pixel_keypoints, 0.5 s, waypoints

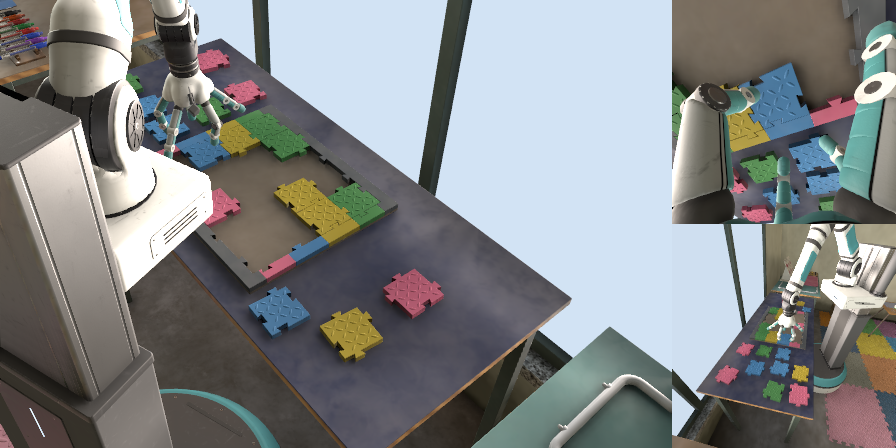R -309 -207 1446, -1 71 71, -80 -43 42, 97, tips 0 -56 147, 111 -36 130, 33 45 146, -33 45 146, -110 -36 132. Base. Camera 938, 3 -71 -70

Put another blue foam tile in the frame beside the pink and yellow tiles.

R328270527364335548308342502t500501500i501499498m500500500r500500500l497499497 B500500500
